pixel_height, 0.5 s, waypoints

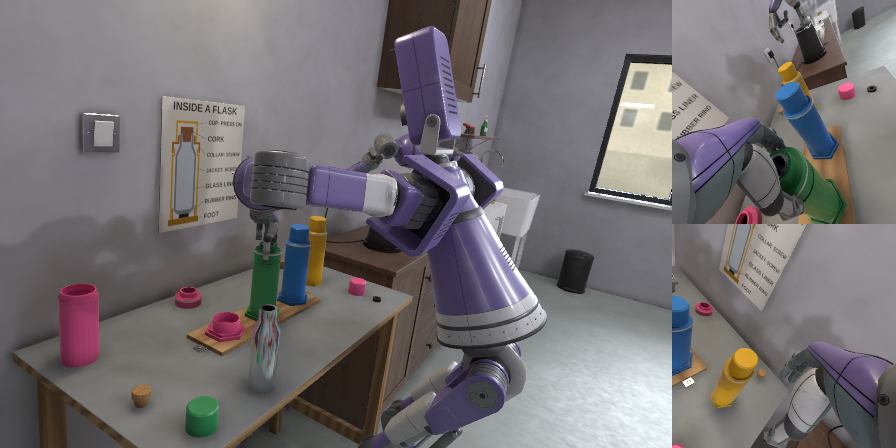R 73 275 1464, 0 100 -1, -97 0 25, 70, tips 15 4 124, 23 89 126, 6 89 126, -10 40 66. L -136 377 1097, 2 100 -1, 2 -1 -100, 65, tips 15 -8 124, 23 -88 125, 6 -88 125, -10 -43 56. Base. Camera 571, 3 24 97, 99 -13 0

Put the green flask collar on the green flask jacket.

R346197297500500500499t500500500i500500500m500500500r500500500 L266252191500599499485t500483499i499508500m500508499r500500500
